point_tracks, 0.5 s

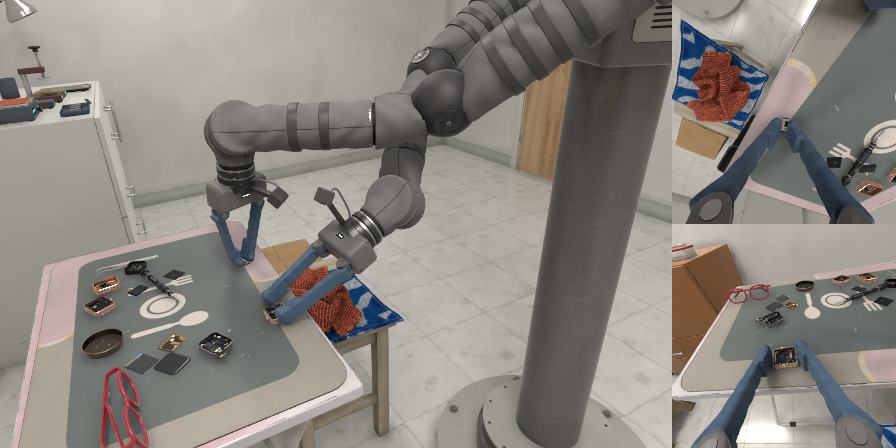R -87 124 697, -74 64 -20, -50 -35 79, 37. L -179 61 856, -5 85 52, -67 35 -65, 8. Camera 1128, -6 -90 -43
0: (336.5, 252.6, 0.720)
1: (286.6, 312.5, 0.674)
2: (271.5, 294.4, 0.719)
10: (237.0, 199.4, 0.794)
11: (234.7, 257.9, 0.847)
12: (246.6, 252.0, 0.865)

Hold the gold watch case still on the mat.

0: (336.5, 253.1, 0.721)
1: (285.9, 312.2, 0.676)
2: (272.1, 295.6, 0.718)
10: (235.4, 187.1, 0.784)
11: (233.1, 247.1, 0.837)
12: (245.4, 241.3, 0.855)
